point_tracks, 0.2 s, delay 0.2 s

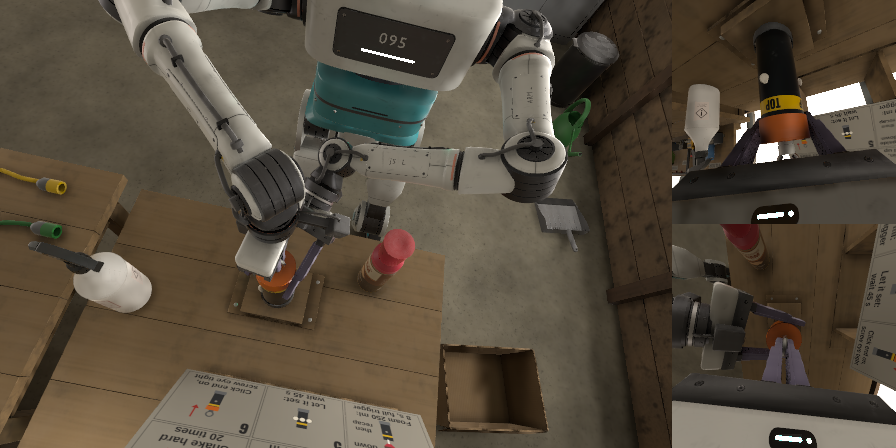R -103 63 609, -13 40 91, -32 85 -42, 7. L -123 104 664, -50 86 14, 85 51 -11, 73. Base. Camera 845, 13 -40 -91
0: (272.2, 233.3, 0.500)
1: (277.6, 252.6, 0.615)
2: (271.5, 266.7, 0.603)
10: (300.2, 223.9, 0.648)
11: (289.9, 292.3, 0.659)
12: (248.5, 265.9, 0.669)
base: (0.000, 0.000, 0.000)

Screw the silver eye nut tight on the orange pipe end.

0: (271.6, 233.5, 0.499)
1: (277.3, 255.0, 0.612)
2: (271.0, 264.7, 0.603)
10: (300.5, 223.8, 0.648)
11: (288.1, 290.8, 0.660)
12: (250.9, 267.2, 0.669)
